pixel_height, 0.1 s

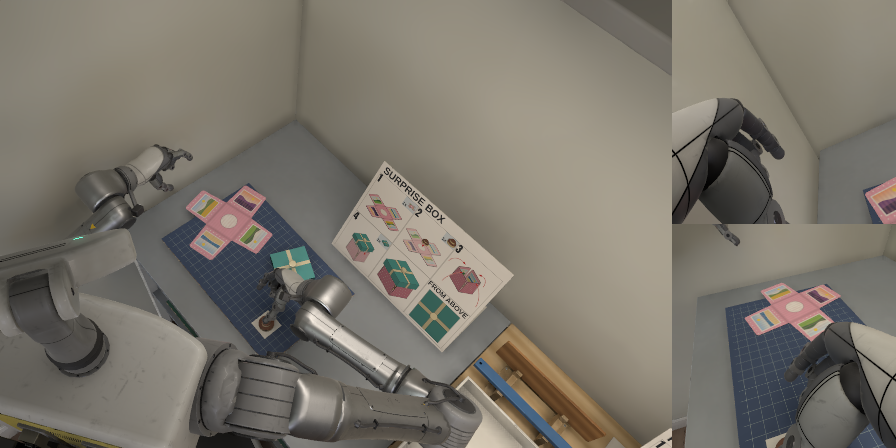R -42 1275 527, -55 80 -24, -17 18 97, 52, tips 11 4 134, 16 97 136, 7 47 80, -11 44 71. L -275 1206 843, 41 84 37, -46 54 -71, 51, tips 11 -4 134, 17 -94 135, 6 -47 81, -11 -44 71. Base. Camera 1393, 9 86 51, 99 -10 0

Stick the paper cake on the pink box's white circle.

R263307098499492499488t502510493i500490493m500500500r500500500 L182177168497502500489t502491494i500509491m500500500r500500500 B500500500
